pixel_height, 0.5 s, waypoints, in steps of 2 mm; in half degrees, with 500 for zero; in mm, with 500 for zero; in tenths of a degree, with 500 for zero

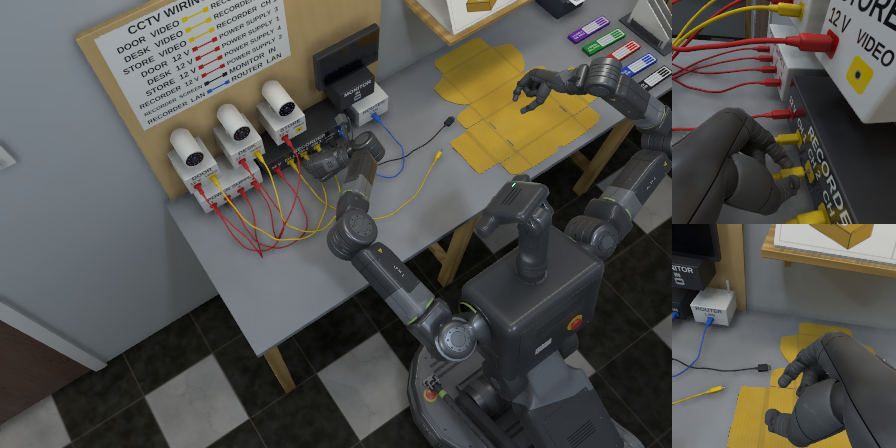R 443 1190 945, -44 88 -16, -35 0 94, 14, tips 15 26 125, 15 67 125, 6 43 74, -10 40 66, -21 39 60. L -122 1403 922, -42 71 56, 78 -3 62, 0, tips 16 -37 124, 16 -57 125, 7 -45 63, -10 -43 56, -22 -42 51. Base. Camera 2246, -3 89 45, 100 3 0

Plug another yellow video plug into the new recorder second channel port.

R520102528500500500500t500499500i500499500m500500500r500500500l500500500 L306156421505491494500t504472487i506529485m500500500r500500500l500500500 B500500500
